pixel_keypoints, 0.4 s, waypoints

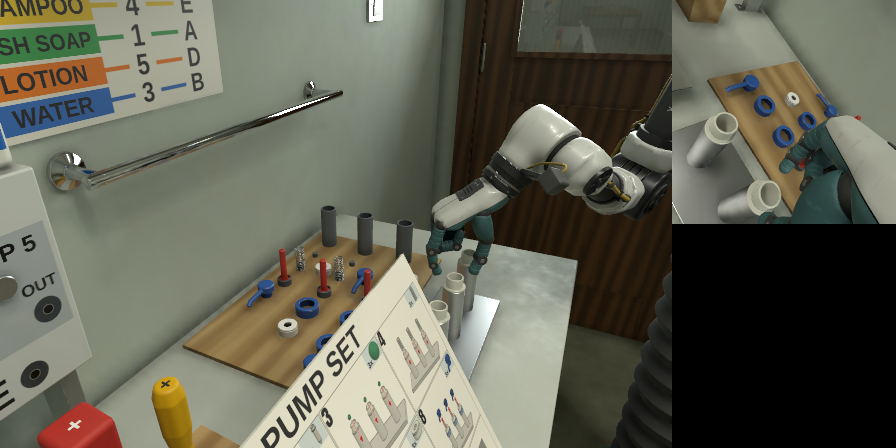R 182 65 720, 2 90 43, -100 1 2, 25, tips 15 19 124, 16 74 125, 7 43 68, -10 41 61, -21 40 55. Base. Camera 515, -3 -90 -43

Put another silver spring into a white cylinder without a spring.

R622450504630559503598558504t500500500i500500500m500501505r500500503l500500503 B500500500
